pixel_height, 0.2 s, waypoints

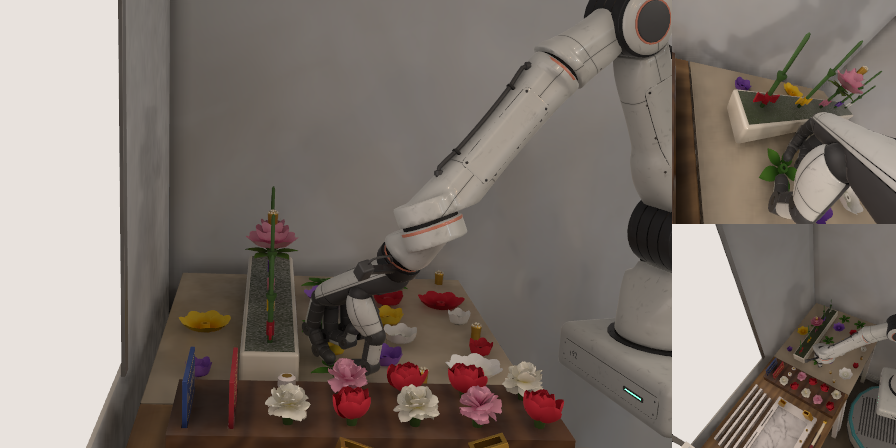R 35 550 1297, 0 100 0, -70 0 71, 13, tips 24 42 154, 25 91 156, 9 62 105, -14 57 94, -30 56 84. Base. Camera 553, 1 24 97, 100 -5 0

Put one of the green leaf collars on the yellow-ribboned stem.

R341369003500500500494t500505500i500495500m500500500r500500500l500500500 B500500500
